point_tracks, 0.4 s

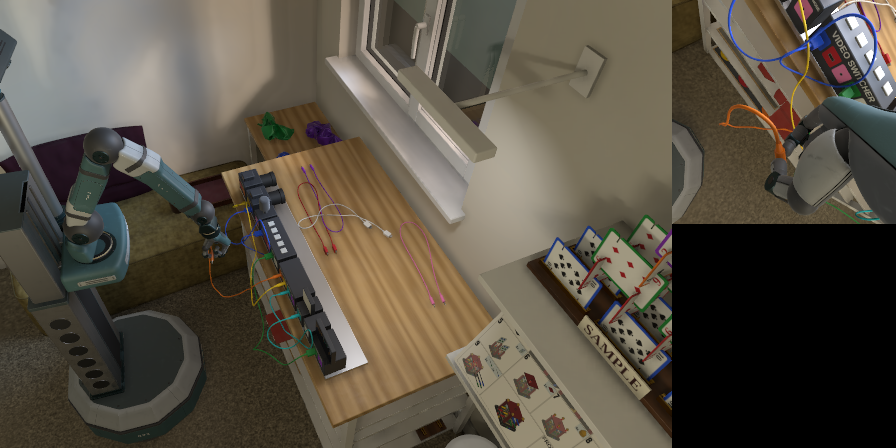R -428 121 1824, -40 81 42, 71 -1 70, 0, tips 19 36 108, 18 57 108, 7 45 63. Base. Camera 2351, 4 -66 -75
0: (221.8, 230.0, 1.774)
1: (208.4, 258.2, 1.817)
2: (213.5, 257.9, 1.831)
3: (0.019, 0.036, 0.108)
4: (0.018, 0.057, 0.108)
5: (0.007, 0.045, 0.063)
base: (0.000, 0.000, 0.000)

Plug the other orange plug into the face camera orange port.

0: (212.2, 209.7, 1.822)
1: (206.1, 242.4, 1.850)
2: (209.7, 241.1, 1.867)
3: (0.020, 0.058, 0.090)
4: (0.023, 0.037, 0.094)
5: (0.007, 0.045, 0.064)
